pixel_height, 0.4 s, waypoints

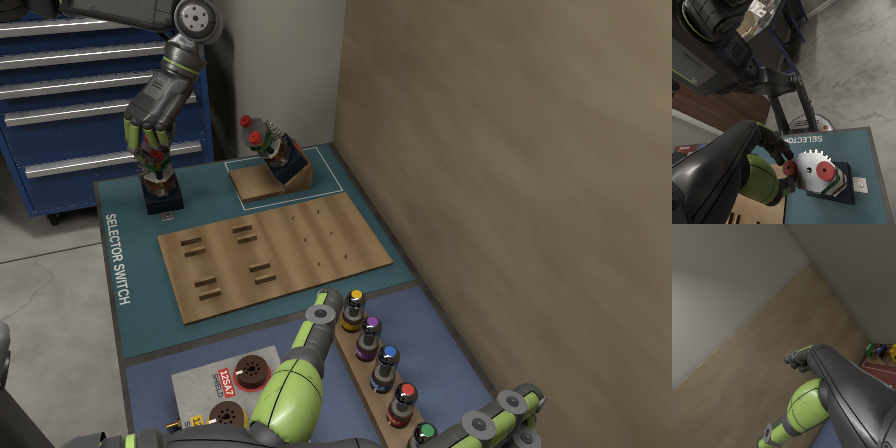R 65 248 162, 56 14 82, 83 -6 -55, 96, tips 15 -12 123, 21 106 124, 4 106 125, -13 107 122, -28 104 102. L -254 555 734, -1 100 0, 59 0 81, 19, tips 15 -29 124, 24 -63 125, 6 -64 125, -10 -43 56, -22 -41 51. Base. Camera 684, 6 69 72, 100 -9 0

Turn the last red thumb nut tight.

R414353437 L154149130501398500509t500504500i500495500m500495500r500502507l501501504 B500500500
